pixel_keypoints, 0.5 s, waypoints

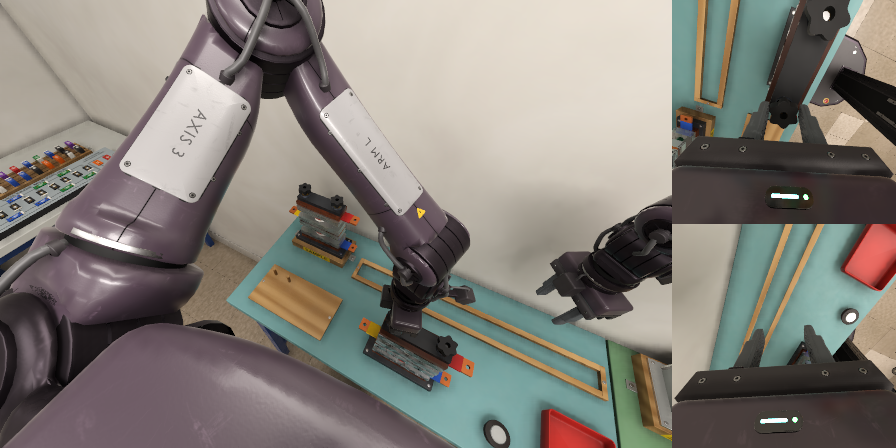R 449 168 525, 0 63 77, 2 77 -63, 52. L 130 201 537, 2 64 77, -22 75 -62, 39. Base. Camera 779, -1 -64 -77

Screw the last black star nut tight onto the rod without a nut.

R759578499 L568603504546643530568634476 B500500500
